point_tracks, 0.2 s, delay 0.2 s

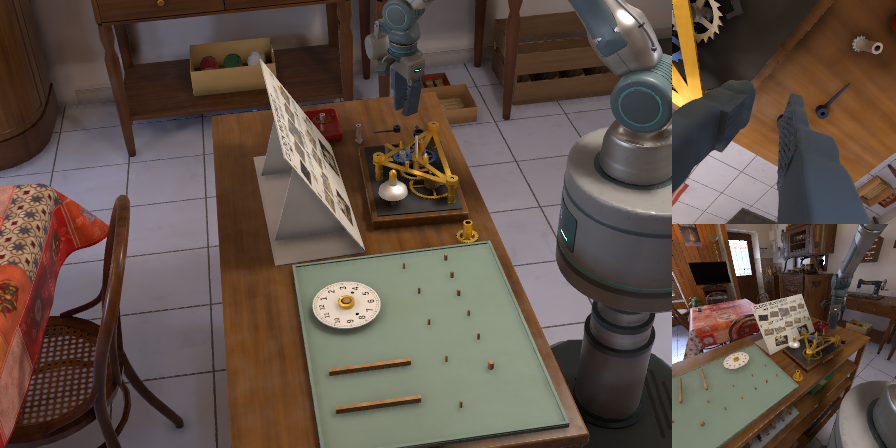R 154 -281 2178, 2 76 65, -51 -55 66, 25. Base. Camera 1242, -5 -79 -61
0: (401.7, 59.5, 2.101)
1: (405.6, 108.5, 2.164)
2: (395.2, 99.7, 2.193)
base: (0.000, 0.000, 0.000)

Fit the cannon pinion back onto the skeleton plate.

0: (362.3, 54.1, 2.138)
1: (371.3, 101.4, 2.202)
2: (355.6, 96.8, 2.222)
